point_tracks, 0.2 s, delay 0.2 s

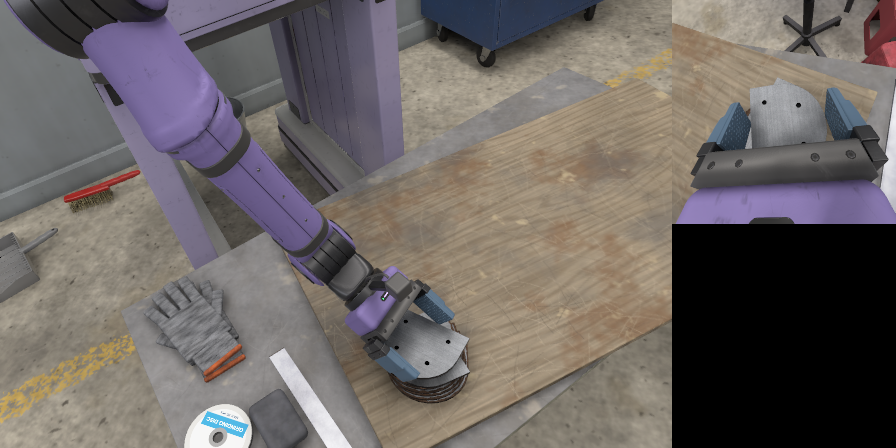R 121 163 709, 75 66 1, -56 64 -52, 93. Camera 715, -14 -69 -71
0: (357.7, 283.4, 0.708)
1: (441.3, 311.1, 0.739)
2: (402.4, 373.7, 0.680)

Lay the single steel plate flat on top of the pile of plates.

0: (358.0, 284.4, 0.711)
1: (435.0, 322.2, 0.731)
2: (409.9, 362.6, 0.693)
